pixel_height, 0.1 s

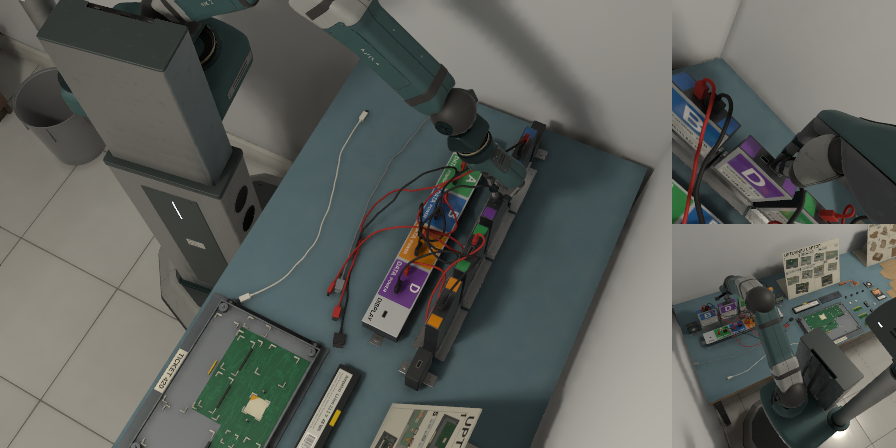R 203 1260 686, -9 100 2, 90 9 -43, 0, tips 11 51 121, 15 65 128, 7 45 63. Base. Camera 1431, -7 89 45, 100 7 0

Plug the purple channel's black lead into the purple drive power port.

R491192151501499503500t511537473i514439460m500500500 B500500500
